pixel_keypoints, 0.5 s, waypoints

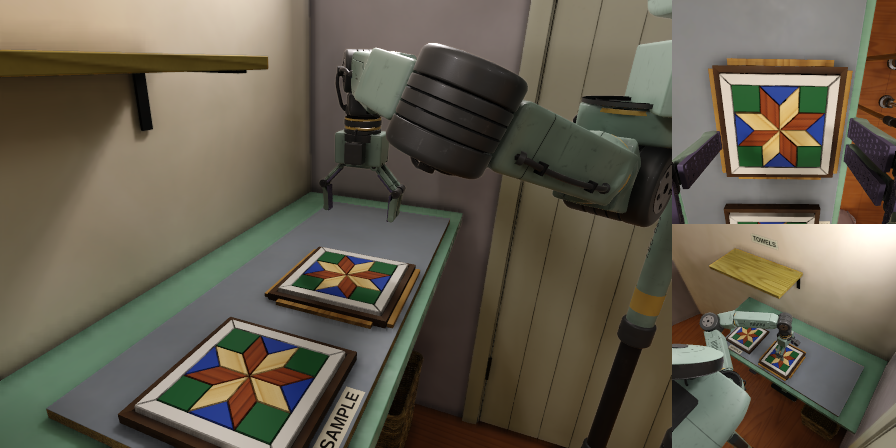R 44 -22 777, -1 93 36, 93 15 -35, 114. Base. Camera 1164, 2 -93 -37

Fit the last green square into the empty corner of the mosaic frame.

R524381518488468519558484518
